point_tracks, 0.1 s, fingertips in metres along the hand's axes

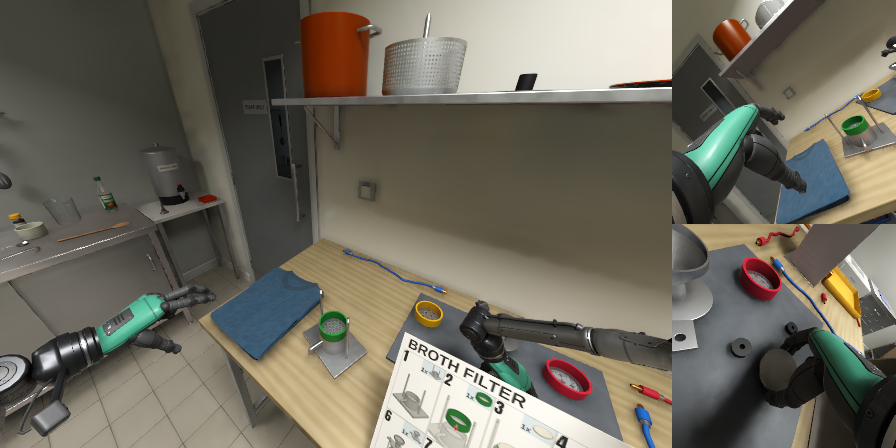R 424 426 581, -2 89 46, 86 25 -44, 69, tips 15 5 124, 23 89 125, 6 89 125, -10 40 61, -20 39 55. L -302 205 470, 41 41 81, -46 86 -21, 96, tips 15 12 123, 24 -105 124, 6 -106 125, -10 -40 66, -21 -39 60. Base. Camera 683, 0 -89 -46
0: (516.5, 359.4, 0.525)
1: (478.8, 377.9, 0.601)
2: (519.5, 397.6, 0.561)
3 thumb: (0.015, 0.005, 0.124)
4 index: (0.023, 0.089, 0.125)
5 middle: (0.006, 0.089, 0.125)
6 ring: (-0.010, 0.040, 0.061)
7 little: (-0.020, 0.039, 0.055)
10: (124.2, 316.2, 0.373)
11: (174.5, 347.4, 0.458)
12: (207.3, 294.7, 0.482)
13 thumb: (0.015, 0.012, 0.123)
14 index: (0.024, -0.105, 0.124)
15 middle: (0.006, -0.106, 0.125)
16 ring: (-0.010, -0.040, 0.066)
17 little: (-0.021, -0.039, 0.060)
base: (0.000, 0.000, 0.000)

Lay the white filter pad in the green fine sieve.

0: (516.8, 359.0, 0.525)
1: (482.2, 379.1, 0.597)
2: (516.1, 395.4, 0.564)
3 thumb: (0.015, 0.016, 0.124)
4 index: (0.023, 0.083, 0.126)
5 middle: (0.006, 0.082, 0.124)
6 ring: (-0.010, 0.040, 0.058)
7 little: (-0.020, 0.039, 0.053)
14 index: (0.023, -0.106, 0.124)
